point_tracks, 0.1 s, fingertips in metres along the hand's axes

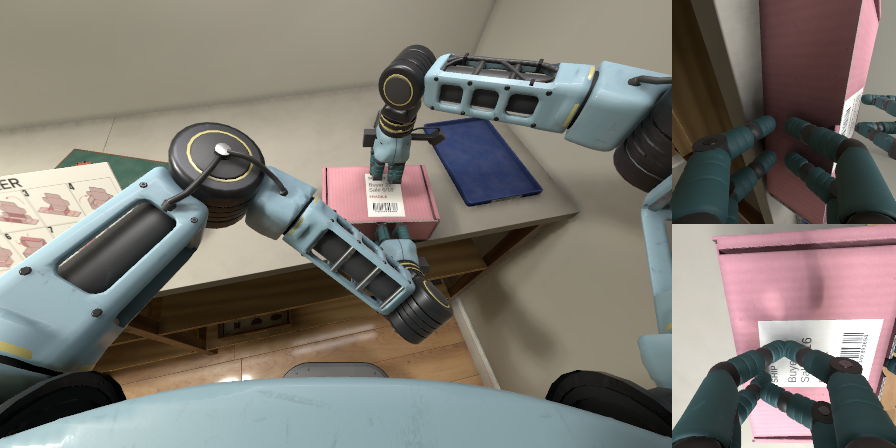R 101 -103 583, -2 49 87, -1 87 -49, 0, tips 19 -4 129, 19 5 130, -19 -14 119, -19 -20 135. L 108 30 570, -2 -39 92, -2 -92 -39, 7, tips 18 8 128, 19 -15 131, -19 -15 131, -19 8 128. Base. Head 0 58. Camera 538, 0 -53 -85
0: (392.9, 132.0, 0.479)
1: (381.3, 172.1, 0.588)
2: (382.0, 179.3, 0.578)
3 thumb: (0.019, -0.004, 0.129)
4 index: (0.019, 0.005, 0.130)
5 middle: (-0.019, -0.014, 0.119)
6 ring: (-0.019, -0.020, 0.135)
10: (399.6, 268.4, 0.459)
11: (386.5, 231.6, 0.564)
12: (385.8, 243.1, 0.575)
13 thumb: (0.018, 0.008, 0.128)
14 index: (0.019, -0.015, 0.131)
15 middle: (-0.019, -0.015, 0.131)
16 ring: (-0.019, 0.008, 0.128)
base: (0.000, 0.000, 0.000)
head: (-0.001, 1.011)

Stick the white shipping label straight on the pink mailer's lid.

0: (393.8, 143.9, 0.474)
1: (382.7, 183.9, 0.581)
2: (383.7, 191.2, 0.571)
3 thumb: (0.019, 0.019, 0.115)
4 index: (0.019, -0.029, 0.104)
5 middle: (-0.019, -0.024, 0.111)
6 ring: (-0.019, 0.033, 0.099)
10: (398.3, 262.8, 0.466)
11: (385.4, 225.0, 0.569)
12: (384.5, 241.0, 0.584)
13 thumb: (0.019, 0.019, 0.132)
14 index: (0.019, -0.015, 0.132)
16 ring: (-0.019, 0.019, 0.132)
